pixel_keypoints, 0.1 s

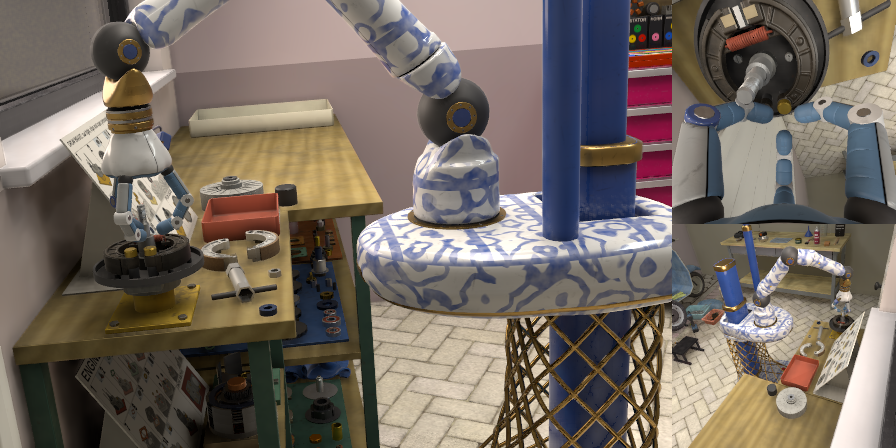R -261 17 1074, 7 96 28, 75 14 -65, 26, tips 0 -21 132, 18 10 133, -18 11 132. Camera 1225, -7 -96 -28

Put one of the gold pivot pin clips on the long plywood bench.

R301403503302525504324533502t500500501i500500500m499500501
